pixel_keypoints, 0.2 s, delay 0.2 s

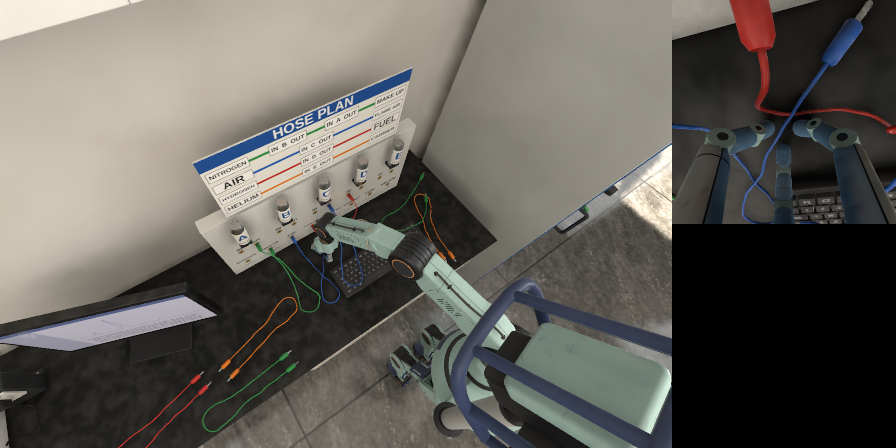R -45 121 1292, -6 46 89, 99 16 -2, 26, tips 0 -21 147, 18 10 147, -18 10 146. Base. Camera 1216, 1 -46 -89

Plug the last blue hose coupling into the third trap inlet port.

R489524501484540500492542501t500505500i495498500m505498500 B500500500
